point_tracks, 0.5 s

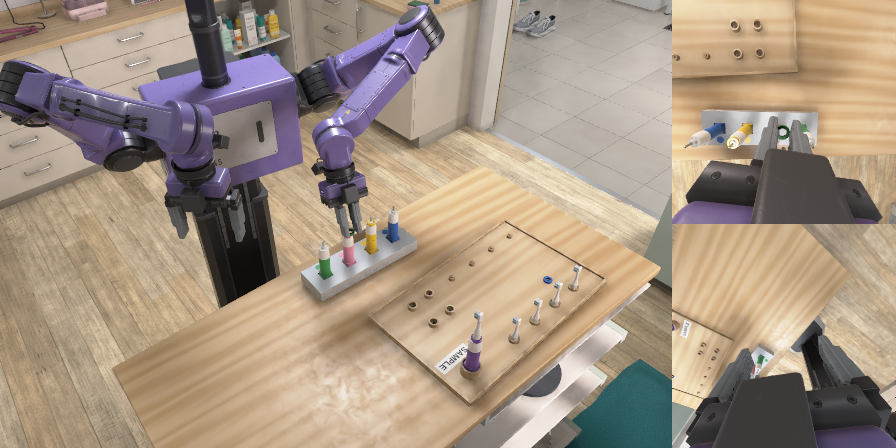R -221 11 981, 5 75 66, -99 -5 13, 94. L 34 11 1248, 19 90 40, -90 33 -30, 19. Base. Camera 1004, -5 -76 -65
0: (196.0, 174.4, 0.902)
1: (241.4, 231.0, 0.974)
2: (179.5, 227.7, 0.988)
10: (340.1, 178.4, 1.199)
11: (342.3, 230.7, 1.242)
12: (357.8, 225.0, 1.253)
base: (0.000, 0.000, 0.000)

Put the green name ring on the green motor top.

0: (195.9, 174.4, 0.902)
1: (241.4, 231.0, 0.974)
2: (179.5, 227.8, 0.988)
10: (312.0, 185.2, 1.206)
11: (318.5, 235.6, 1.252)
12: (326.4, 232.7, 1.258)
